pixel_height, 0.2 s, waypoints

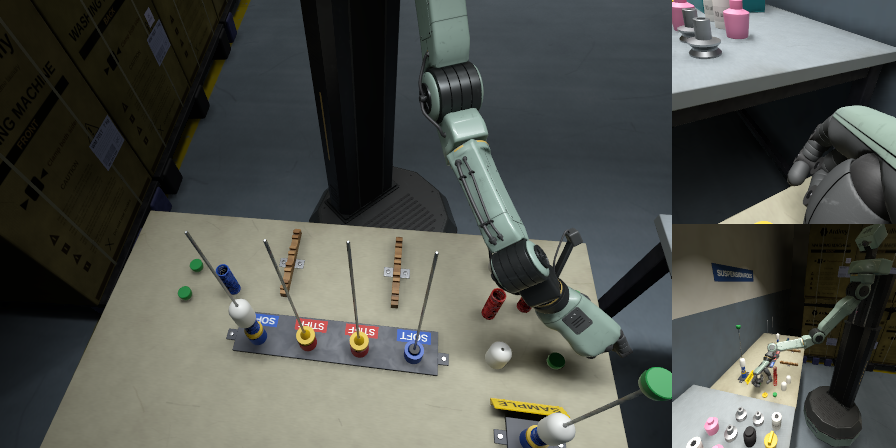R 423 816 292, 42 87 27, 54 0 -84, 26, tips 22 25 128, 22 88 130, 8 53 89, -13 48 79. Base. Camera 888, -7 83 56, 100 8 0

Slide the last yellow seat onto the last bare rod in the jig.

R586327049500500500500t500500500i500500500m500500500r500500500 B500500500
